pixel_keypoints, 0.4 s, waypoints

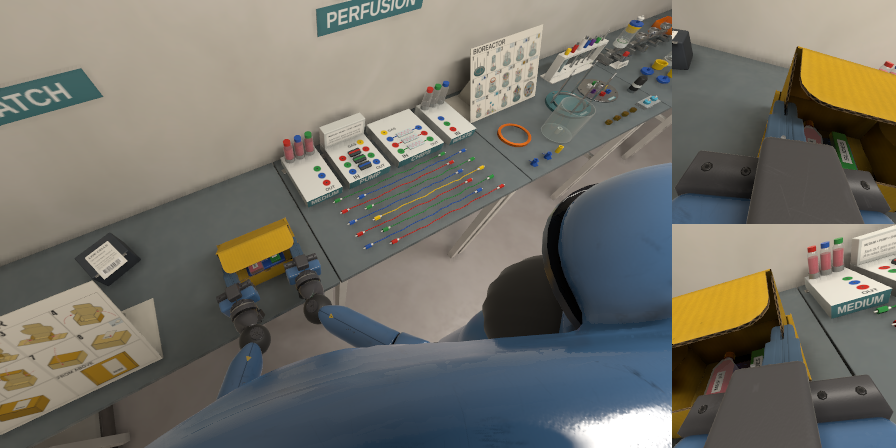R -131 57 863, -38 -73 57, 92 -29 24, 2. L -309 134 816, -50 -68 54, 86 -46 21, 2. Base. Camera 1668, 0 -51 -86

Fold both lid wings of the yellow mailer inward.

R470579511455530506459528503 L407623511396568504392572506 B500501500
